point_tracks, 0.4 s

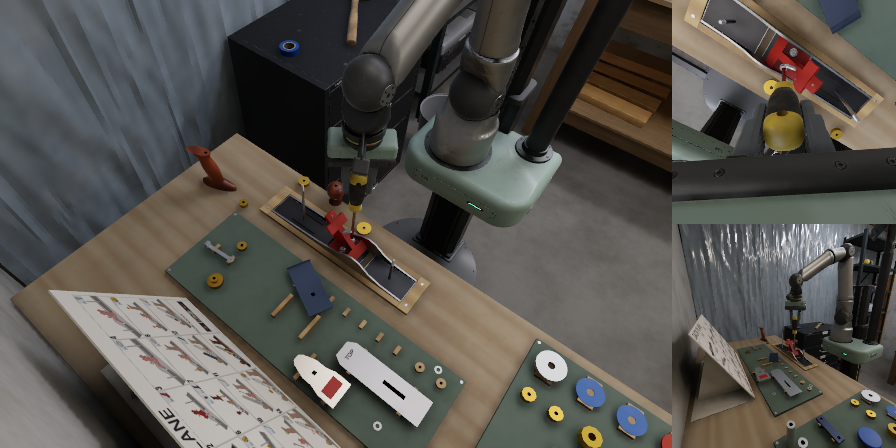R 39 -70 800, -3 57 82, -100 -2 -2, 31. Base. Camera 1639, 3 -57 -82
0: (361.9, 136.2, 0.701)
1: (370.5, 184.9, 0.800)
2: (342.5, 184.2, 0.799)
base: (0.000, 0.000, 0.000)

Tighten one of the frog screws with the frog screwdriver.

0: (360.9, 135.5, 0.702)
1: (363.7, 191.3, 0.791)
2: (348.6, 177.5, 0.809)
